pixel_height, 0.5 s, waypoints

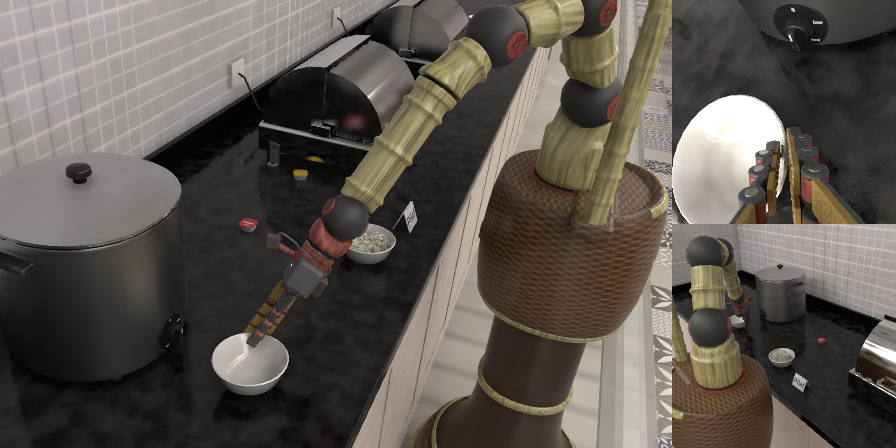R -87 818 943, -54 80 -27, -2 31 95, 7. Camera 887, 4 51 86, 100 -7 0

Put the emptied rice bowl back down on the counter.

R256342052500500500519
